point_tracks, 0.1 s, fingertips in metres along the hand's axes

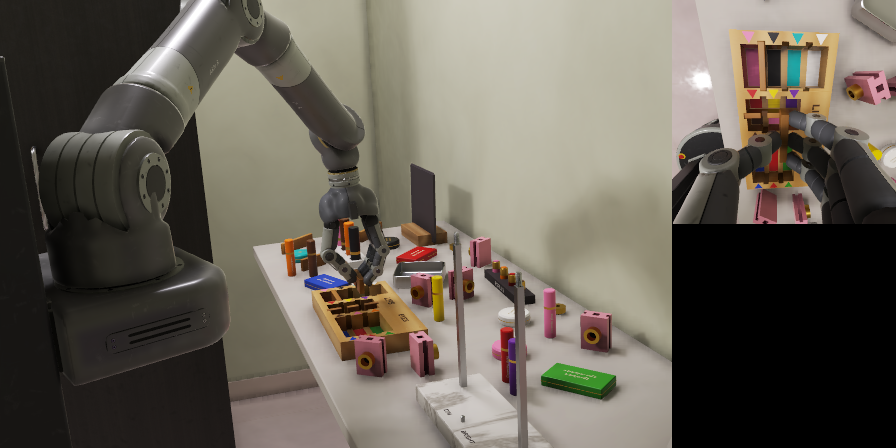R 43 92 1601, 15 96 25, 98 -18 12, 4, tips 0 -15 176, 30 13 178, 0 13 178, -30 13 178. Base. Camera 593, -8 -97 -24
0: (348.1, 211.2, 1.571)
1: (350.9, 271.5, 1.599)
2: (362.9, 269.2, 1.602)
3 thumb: (0.000, -0.015, 0.176)
4 index: (0.030, 0.013, 0.178)
5 middle: (0.000, 0.013, 0.178)
6 ring: (-0.030, 0.013, 0.178)
base: (0.000, 0.000, 0.000)

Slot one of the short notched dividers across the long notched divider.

0: (349.3, 222.4, 1.585)
1: (353.1, 281.6, 1.615)
2: (362.9, 279.5, 1.618)
3 thumb: (0.000, 0.004, 0.167)
4 index: (0.030, 0.002, 0.174)
5 middle: (0.000, 0.002, 0.174)
6 ring: (-0.030, 0.003, 0.174)
